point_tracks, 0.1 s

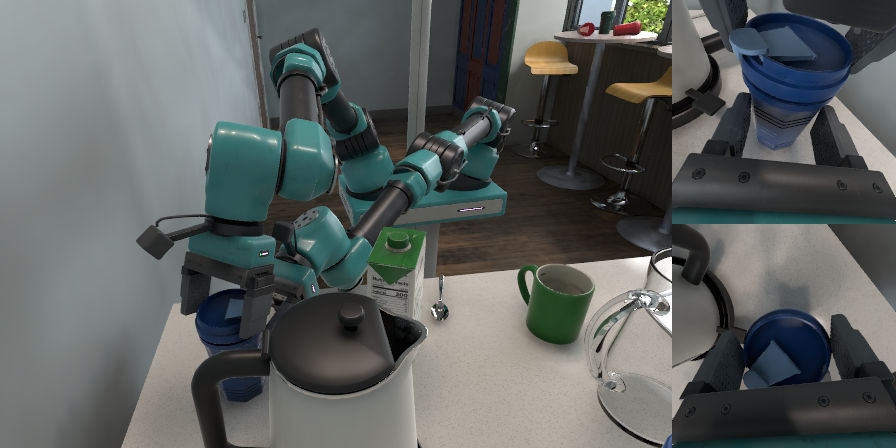R -139 110 523, -15 98 12, -88 -19 44, 84. L -115 139 585, -45 63 -64, -88 -19 44, 61. Camera 479, -5 -87 -48
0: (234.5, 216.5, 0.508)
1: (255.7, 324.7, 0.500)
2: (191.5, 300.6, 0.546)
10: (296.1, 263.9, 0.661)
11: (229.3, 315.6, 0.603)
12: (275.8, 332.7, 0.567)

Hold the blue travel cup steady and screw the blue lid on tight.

0: (242.4, 220.7, 0.502)
1: (243.4, 332.6, 0.493)
2: (201.8, 294.7, 0.559)
10: (296.1, 263.9, 0.661)
11: (230.7, 316.2, 0.601)
12: (274.3, 332.0, 0.568)
